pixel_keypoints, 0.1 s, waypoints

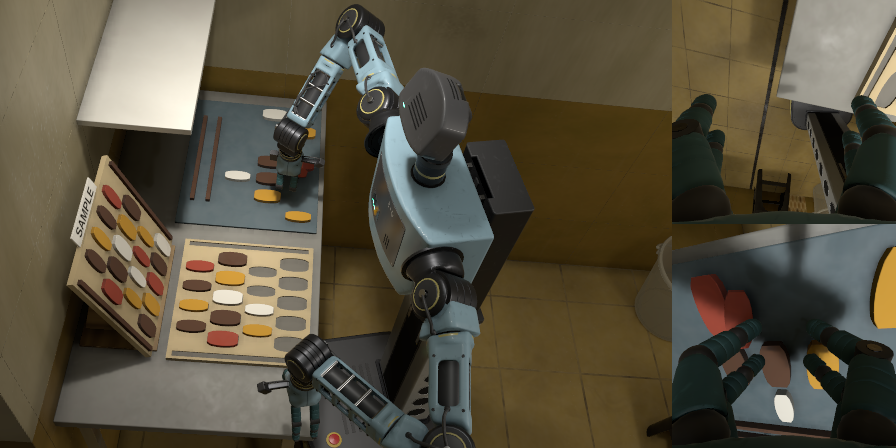R -128 -126 2018, -7 43 90, -17 88 -44, 37, tips 19 -26 131, 19 27 131, -19 27 131, -19 -27 131. L -76 374 1526, -12 58 81, -20 -81 55, 112, tips 19 66 131, 19 -66 131, -19 -66 131, -19 66 131. Base. Camera 1628, 11 -58 -81

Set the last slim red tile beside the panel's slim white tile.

R455392508459406509453437510i500500500m500500500r500500500 L467731500458723500468812500 B500500500
